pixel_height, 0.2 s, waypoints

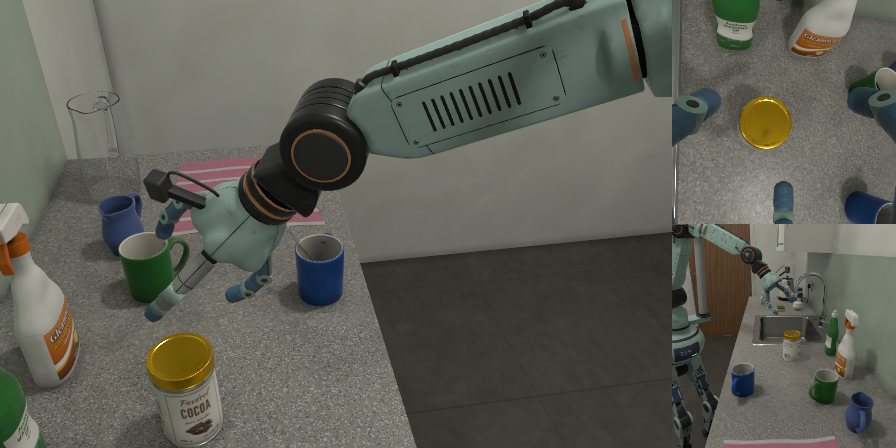R -163 410 510, -63 76 19, 32 3 95, 102, tips 0 -59 146, 51 29 147, -51 29 147. Camera 672, 0 56 83, 100 1 0

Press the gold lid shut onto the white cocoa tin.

R189267275502500507499t500500500i500500500m500500500
